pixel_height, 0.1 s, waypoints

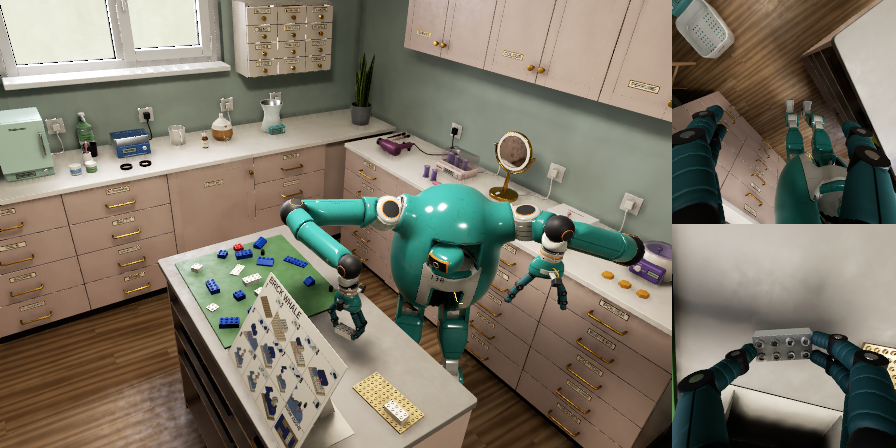R 83 1031 1132, 1 100 0, 80 -1 -59, 58, tips 0 -38 145, 12 36 146, -12 36 146. L 607 840 1067, 0 100 0, -100 0 8, 126, tips 0 75 145, 12 -74 147, -12 -74 147. Base. Camera 1105, 3 50 86, 100 -5 0

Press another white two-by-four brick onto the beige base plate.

R363346074499503499486t500526494i500479495m500480496 L535299266500500500500 B500500500
